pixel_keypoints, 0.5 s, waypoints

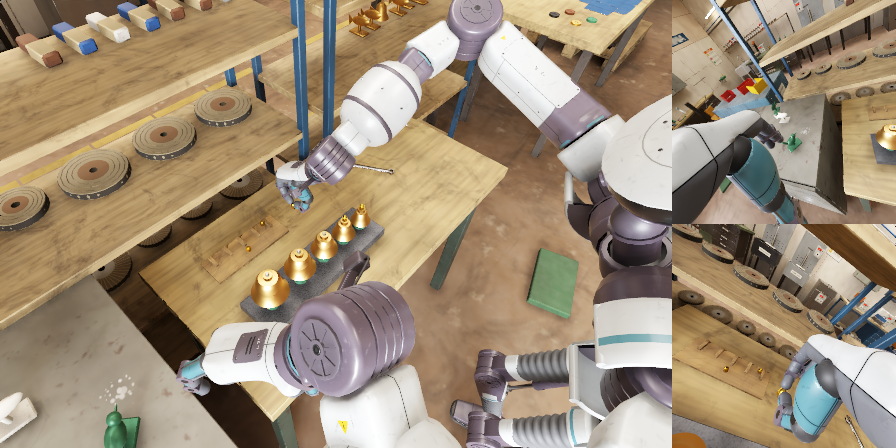R -111 -55 1103, -3 63 77, -67 -59 45, 0, tips 24 42 134, 28 69 137, 9 56 80. L -104 207 545, -3 63 78, 99 10 -4, 119, tips 21 14 152, 30 -130 154, 6 -130 154. Base. Camera 992, 3 -64 -77

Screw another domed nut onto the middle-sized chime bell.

R478445474481495478475492474t501510496i501491495m500500500 L407676501472739501370721501 B500500500
